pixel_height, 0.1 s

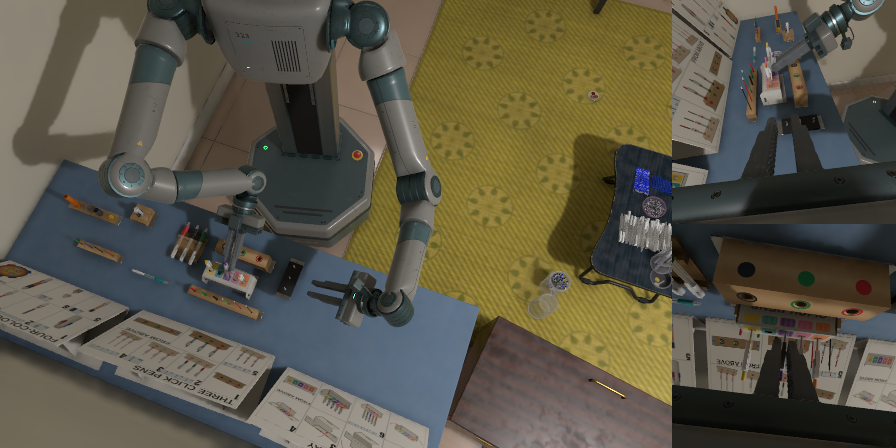R -362 1461 393, -30 49 -82, 94 -1 -35, 9. L -106 1377 305, -76 57 30, 37 0 93, 20. Base. Camera 1552, -4 94 33, 100 4 0

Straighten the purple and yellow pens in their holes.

R226266095509500497491 L314288175500500500500 B500500500
